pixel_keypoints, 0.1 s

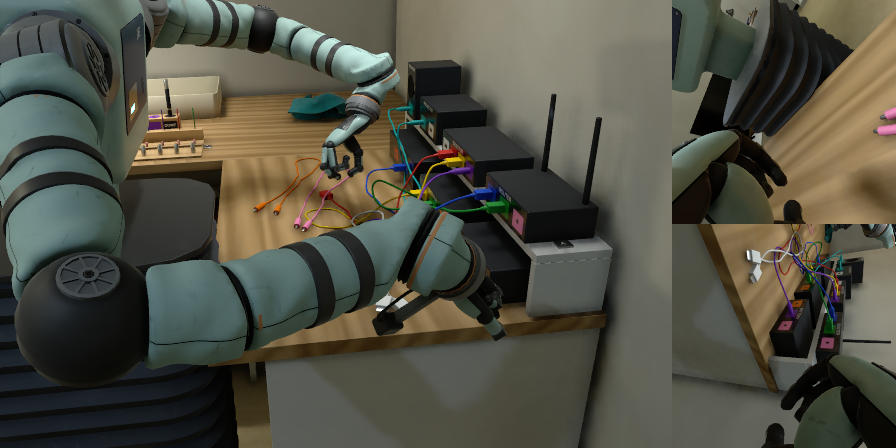R 188 114 711, 63 73 27, 12 -43 90, 8, tips 14 25 91, 15 54 92, 5 37 63. L 17 -81 1135, 16 98 14, 80 -22 57, 8, tips 14 -25 91, 15 -54 92, 5 -37 62. Base. Camera 531, -2 -90 -43

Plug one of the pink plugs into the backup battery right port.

R602535500664661497661637503t500499500i500500500m500499500 L485333529498429525480431529t500500500i500501500m500500500 B500500500
